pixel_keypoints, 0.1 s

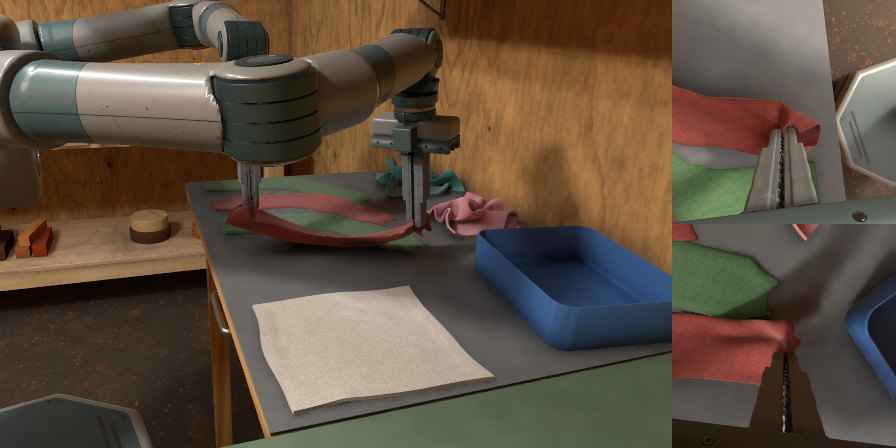R 132 -10 938, 7 92 38, 83 16 -53, 3. L -147 -40 993, 1 97 24, -95 9 -31, 2. Base. Camera 1203, 3 -94 -35

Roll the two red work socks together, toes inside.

R569363514567468513576470516 L407341512405446514415445512 B500500500
